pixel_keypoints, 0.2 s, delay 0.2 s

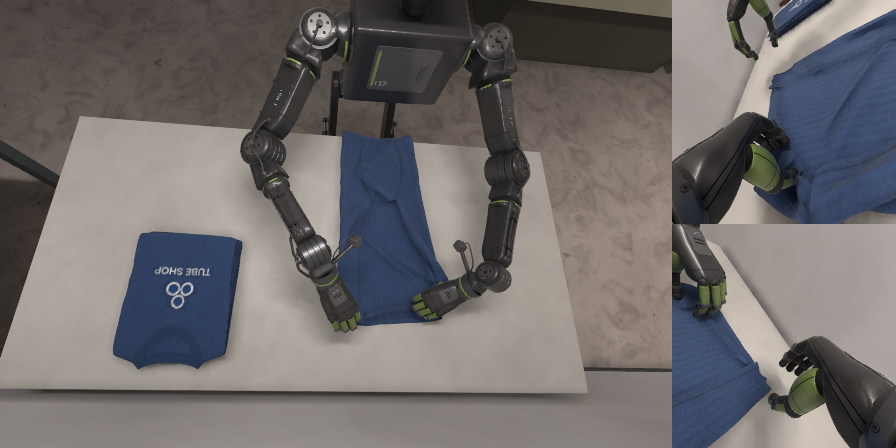R 24 225 823, 2 47 88, 54 74 -41, 44, tips 15 18 124, 21 76 125, 4 76 125, -13 77 122, -27 79 109. L 260 217 929, -13 31 94, 89 -38 25, 40, tips 15 -19 124, 21 -74 126, 4 -74 125, -12 -75 122, -27 -77 109. Base. Camera 1740, 10 -31 -95

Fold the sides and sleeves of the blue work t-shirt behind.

R508608500500609502516643498t500500500i500501500m500500500r500500500l500500500 L604601501592603498580612503t500492501i500512500m500509500r500509500l500509500
